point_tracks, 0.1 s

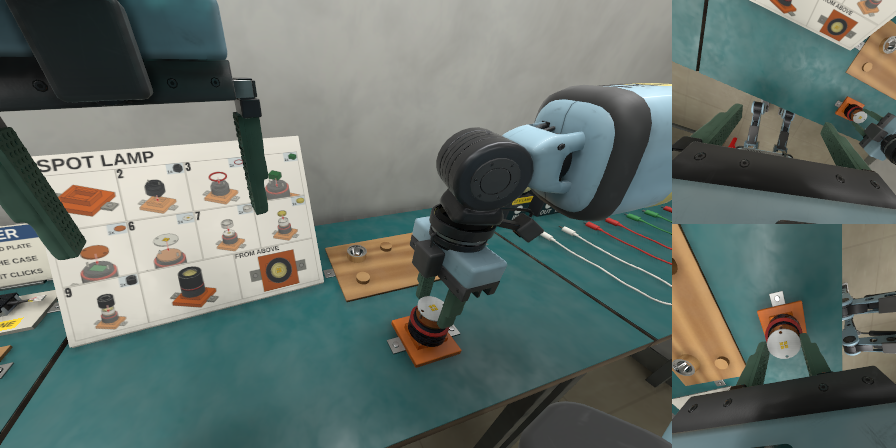R 146 118 366, -1 85 53, 28 51 -81, 44. L -118 -8 179, 0 85 53, 88 -25 40, 110. Base. Camera 378, 0 -85 -53
0: (455.1, 236.6, 0.302)
1: (421.3, 287.5, 0.392)
2: (447.8, 321.1, 0.340)
10: (82.9, -10.8, 0.116)
11: (262.0, 194.3, 0.205)
12: (52.2, 236.9, 0.154)
base: (0.000, 0.000, 0.000)

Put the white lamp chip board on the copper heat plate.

0: (454.1, 239.6, 0.305)
1: (421.5, 290.3, 0.393)
2: (446.1, 322.1, 0.344)
